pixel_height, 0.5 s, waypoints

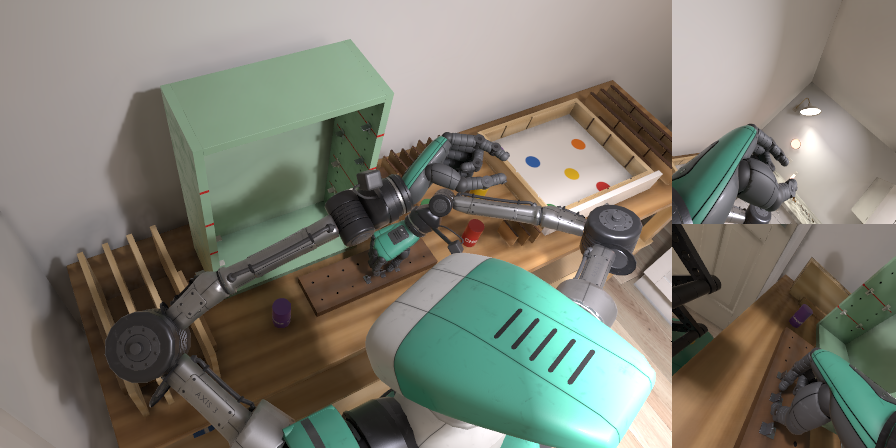R 222 1083 639, -4 100 -3, -91 -5 -42, 9, tips 15 30 124, 15 64 126, 6 43 74, -10 40 66, -21 39 60. L 285 551 504, 97 -11 -20, -16 30 -94, 9, tips 15 -30 124, 15 -65 125, 7 -43 74, -10 -40 66, -22 -39 59. Base. Camera 1126, 8 81 57, 99 -10 0

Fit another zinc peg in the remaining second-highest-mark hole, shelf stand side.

R383269042500500500494t500504500i500495500m500500500r500500500l500500499 L497166574500500500501t500500500i500500500m500500500r500500500l500500500 B500500500
